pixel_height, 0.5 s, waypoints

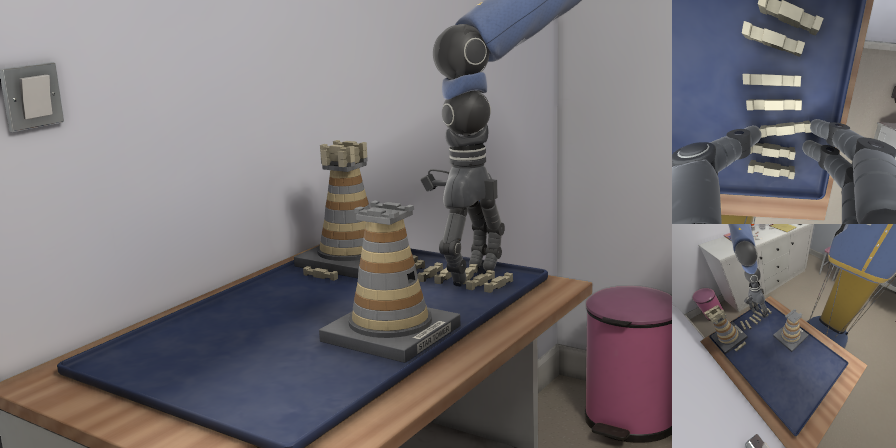R 198 486 1423, 1 100 0, 60 0 80, 59, tips 0 -41 176, 15 43 178, -15 36 177. Base. Camera 515, -2 27 96, 100 7 0

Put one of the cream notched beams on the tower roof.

R466253055500501500498t500501500i500496500m500502500 B500500500
